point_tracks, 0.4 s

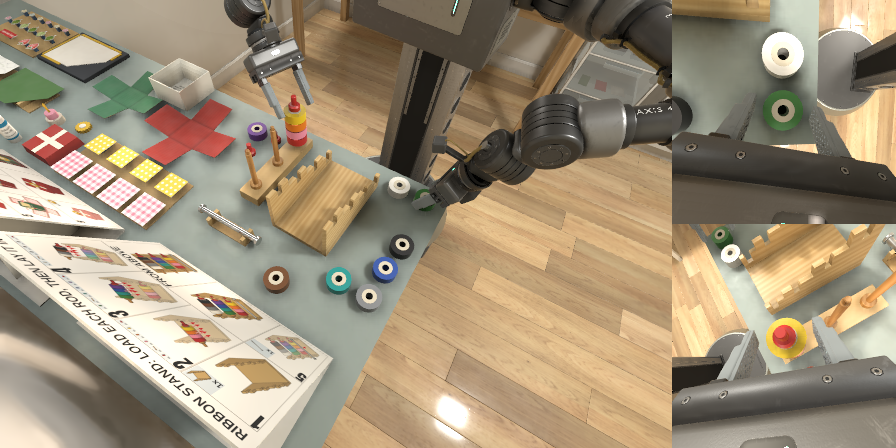R -91 -257 730, 39 84 38, -77 53 -36, 66. L 203 -66 740, -37 21 91, 68 -61 41, 66. Camera 1437, 3 -53 -84
0: (267.5, 48.0, 0.684)
1: (309.2, 97.2, 0.745)
2: (277.0, 113.0, 0.714)
10: (466.1, 174.8, 0.631)
11: (437.7, 182.5, 0.758)
12: (415.8, 204.5, 0.722)

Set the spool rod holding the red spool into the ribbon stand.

0: (263.9, 76.1, 0.766)
1: (309.1, 110.4, 0.776)
2: (278.2, 126.1, 0.745)
10: (463.4, 179.4, 0.643)
11: (432.4, 189.7, 0.764)
12: (417.8, 204.4, 0.740)
